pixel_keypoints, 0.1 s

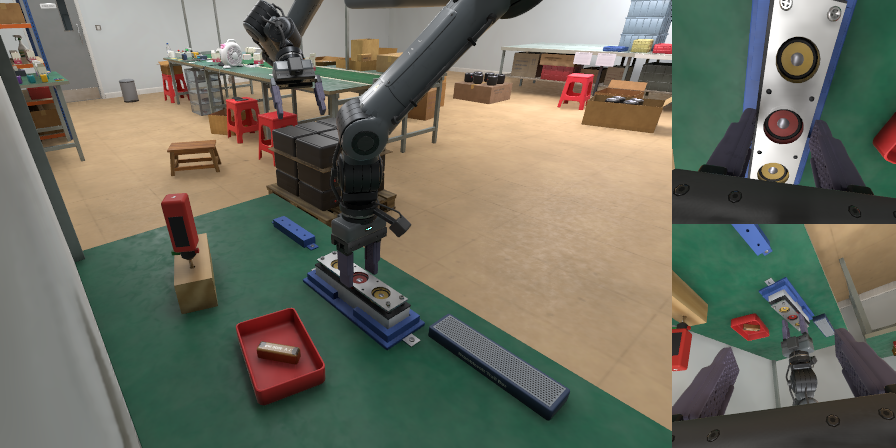R -83 -275 953, 22 96 -19, 95 -17 26, 94. L 45 94 763, 3 88 47, -79 31 -54, 53. Base. Camera 515, -2 -88 -47

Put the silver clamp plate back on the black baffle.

L522489500506582496538559503 B500500500
